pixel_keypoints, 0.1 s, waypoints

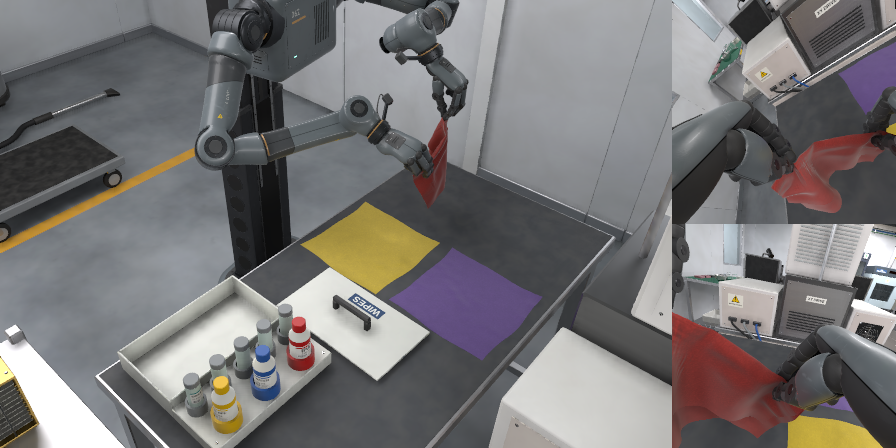R 221 -135 1552, 53 58 62, 57 29 -77, 0, tips 16 40 124, 24 53 125, 6 50 126, -14 43 56. L 274 -277 1575, 0 78 63, -87 -31 38, 0, tips 15 -43 123, 24 -51 124, 6 -51 125, -14 -43 56. Base. Camera 1039, 0 -78 -63

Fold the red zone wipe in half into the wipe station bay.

R569357482581410487588412488t506535483i499482492m500482489r500500500 L607266503598331503606334503t507469483i499513494m500516491r500500500 B500500500
